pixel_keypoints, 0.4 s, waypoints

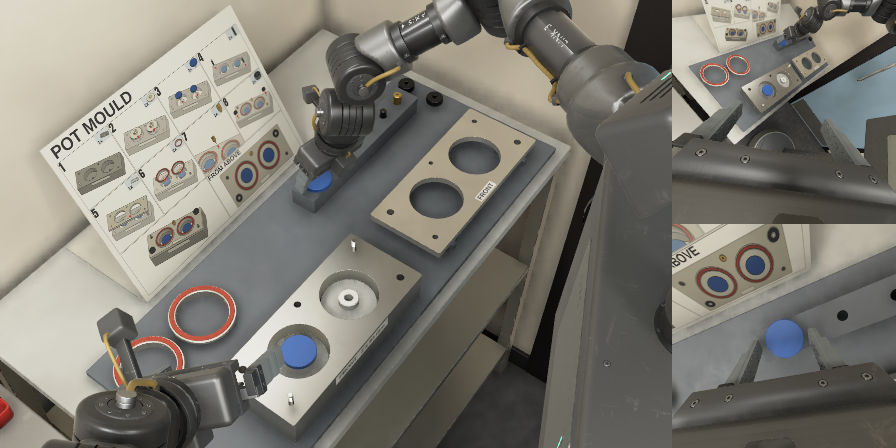R -31 -84 1502, -22 40 89, 73 -54 43, 65. L -117 144 873, 24 -14 96, 94 -21 -26, 110. Base. Camera 2001, -1 -63 -78

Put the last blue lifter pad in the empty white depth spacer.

R497378505471438510490418499 L332776500 B500500500
